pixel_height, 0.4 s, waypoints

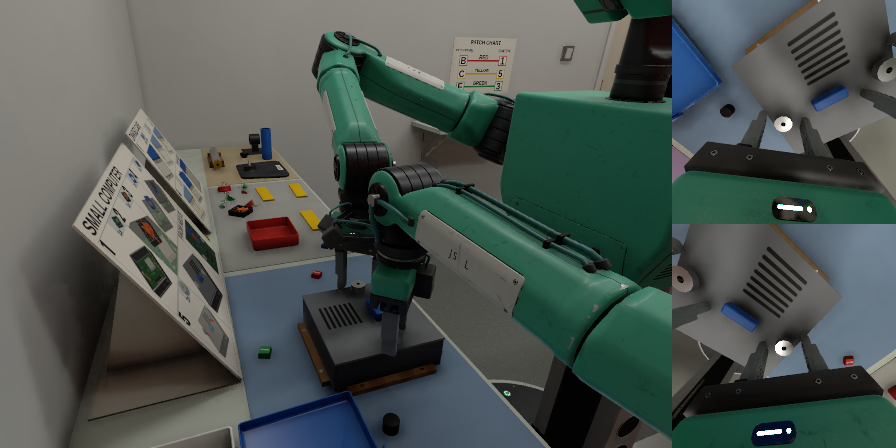R 43 366 579, 0 100 0, -92 0 38, 49. L 88 365 452, 1 100 0, 37 0 93, 49. Base. Camera 430, 1 40 92, 100 -1 0

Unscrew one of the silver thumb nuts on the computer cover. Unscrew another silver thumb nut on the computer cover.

R357284064500562500500 L394332065500562501500 B500500500
